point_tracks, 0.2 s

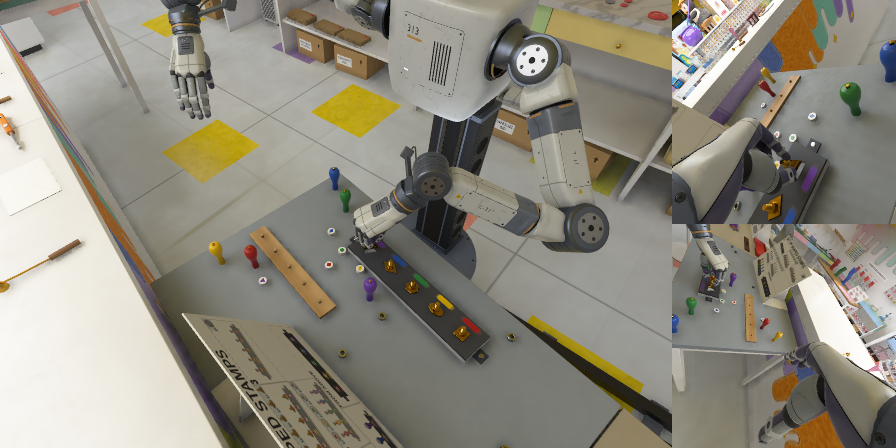R -300 -295 943, 5 63 77, 7 77 -64, 96, tips 15 -12 123, 21 106 124, 4 106 125, -13 107 122, -28 104 102. L 76 34 906, 1 64 77, 99 -10 7, 3, tips 15 -33 124, 16 -58 126, 6 -44 67, -10 -41 60, -21 -41 54. Base. Camera 1638, -5 -63 -77
0: (190.1, 47.4, 0.850)
1: (209.9, 83.5, 0.979)
2: (203.6, 111.7, 0.906)
3: (0.015, -0.012, 0.123)
4: (0.021, 0.106, 0.124)
5: (0.004, 0.106, 0.125)
6: (-0.013, 0.107, 0.122)
7: (-0.028, 0.104, 0.102)
10: (371.8, 201.9, 0.813)
11: (373.7, 237.5, 0.907)
12: (363.6, 238.6, 0.905)
13: (0.015, -0.033, 0.124)
14: (0.016, -0.058, 0.126)
15: (0.006, -0.044, 0.067)
16: (-0.010, -0.041, 0.060)
17: (-0.021, -0.041, 0.054)
base: (0.000, 0.000, 0.000)

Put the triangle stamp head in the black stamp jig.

0: (190.0, 47.3, 0.850)
1: (209.9, 83.5, 0.979)
2: (203.5, 111.7, 0.905)
10: (371.8, 202.8, 0.816)
11: (373.1, 238.5, 0.909)
12: (364.4, 239.4, 0.907)
13: (0.016, -0.041, 0.122)
14: (0.017, -0.050, 0.124)
17: (-0.021, -0.040, 0.054)
